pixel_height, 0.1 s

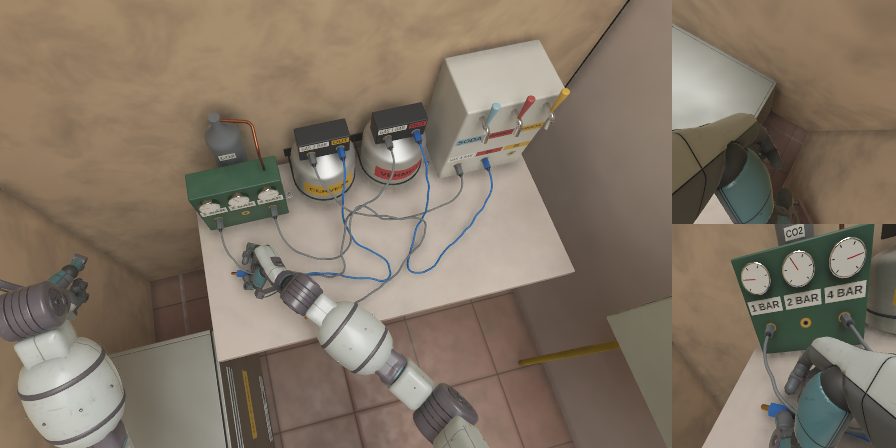R -264 1230 340, -68 73 -6, -9 0 100, 14, tips 24 34 133, 26 83 136, 8 54 96. L -556 940 257, 4 58 81, 36 -77 53, 16, tips 24 -32 133, 25 -84 135, 9 -54 93. Base. Camera 1243, 0 93 37, 100 0 0

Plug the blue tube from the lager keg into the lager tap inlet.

R239270033500500500501t500500500i500500500m500500498 L081272304500500500500t500500500i500500500m500500500 B500500500
